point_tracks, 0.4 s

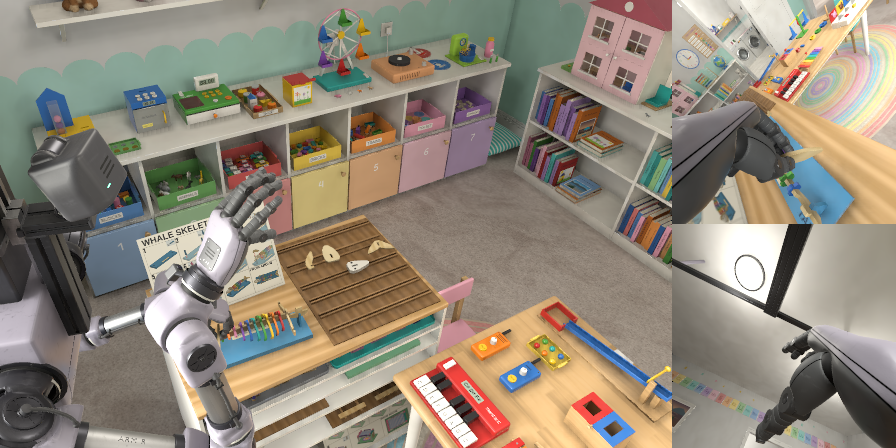R -109 -27 866, 73 -45 51, 0 -75 -66, 96, tips 15 -12 123, 26 105 124, 5 106 125, -16 106 122, -40 102 103. L -332 312 1556, -3 75 66, -99 7 -13, 1, tips 15 -38 124, 21 -54 125, 5 -55 125, -12 -42 57, -28 -39 51. Base. Camera 1388, 2 -77 -64
0: (200.3, 241.8, 0.804)
1: (268.7, 233.2, 0.904)
2: (262.7, 176.4, 0.827)
3: (0.015, -0.012, 0.123)
4: (0.026, 0.105, 0.124)
5: (0.005, 0.106, 0.125)
6: (-0.016, 0.106, 0.122)
7: (-0.040, 0.102, 0.103)
10: (212.8, 306.0, 1.477)
11: (213.8, 333.9, 1.555)
12: (221.5, 333.2, 1.558)
13: (0.015, -0.038, 0.124)
14: (0.021, -0.054, 0.125)
15: (0.005, -0.055, 0.125)
16: (-0.012, -0.042, 0.057)
17: (-0.028, -0.039, 0.051)
base: (0.000, 0.000, 0.000)

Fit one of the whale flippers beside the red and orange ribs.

0: (200.4, 241.6, 0.804)
1: (268.7, 233.1, 0.904)
2: (262.7, 176.2, 0.827)
10: (230.9, 303.7, 1.477)
11: (231.7, 330.4, 1.558)
12: (238.7, 331.4, 1.556)
13: (0.016, -0.049, 0.121)
14: (0.020, -0.048, 0.123)
15: (0.005, -0.050, 0.122)
17: (-0.027, -0.039, 0.052)
